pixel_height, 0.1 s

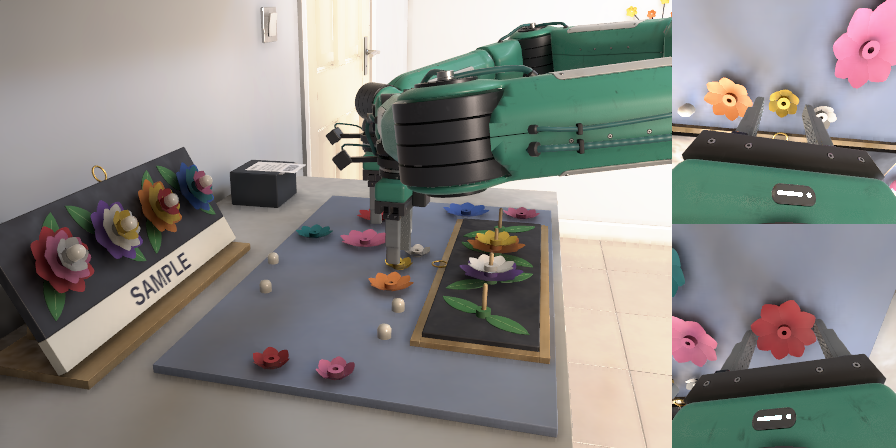R 77 389 1209, 0 100 -1, 20 1 98, 80. L 93 375 962, 0 100 -1, 36 1 93, 53. Base. Camera 418, -1 33 95, 100 2 0

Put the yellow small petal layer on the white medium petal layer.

R378209029500500500498 L398250040 B500500500
